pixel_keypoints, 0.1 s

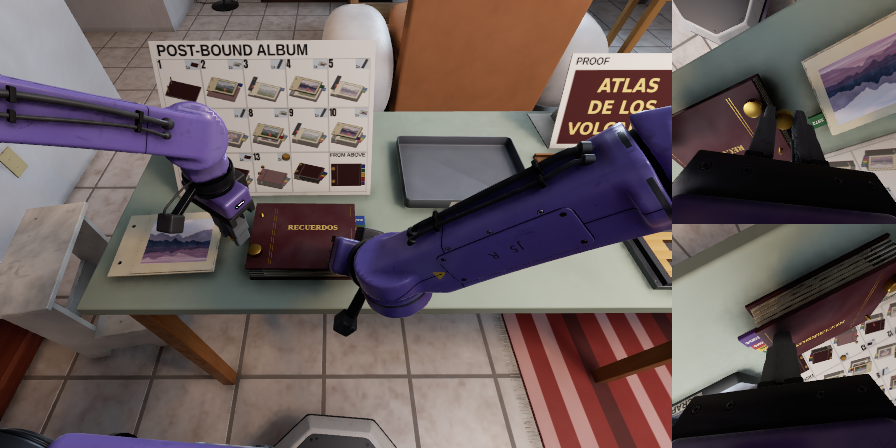R 18 49 565, -22 -3 97, -95 -23 -23, 0. L -178 14 573, 0 60 80, -82 -45 34, 23. Base. Head 4 53. Camera 545, 0 -60 -80

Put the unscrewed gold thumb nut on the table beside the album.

R531556507514543506504539506 L372452489392510494394532487 B500500500 E500500
